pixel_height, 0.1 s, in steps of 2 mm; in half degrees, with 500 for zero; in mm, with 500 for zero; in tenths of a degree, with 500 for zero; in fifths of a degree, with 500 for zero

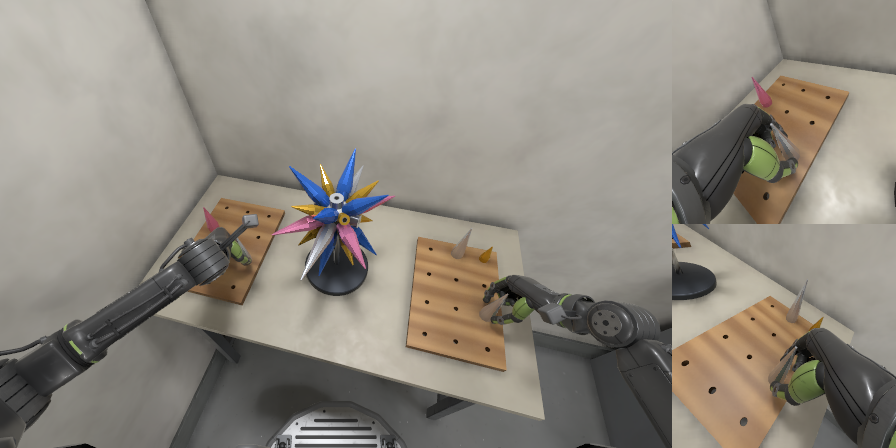R 338 628 259, -35 93 -3, -6 1 100, 17, tips 15 25 125, 15 70 126, 6 44 74, -10 40 66, -21 39 59. L -229 625 398, 27 94 21, 64 -1 -77, 18, tips 15 -24 124, 15 -70 125, 6 -43 74, -10 -40 66, -21 -40 59. Base. Head 0 52. Camera 1417, 0 79 62, 100 0 0

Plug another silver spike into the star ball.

R490309391500500500494t500505500i500495500m500500500r500500500l500500499 L242254392500500500495t500496500i500504500m500500499r500500501l500500500 B500500500 E500500
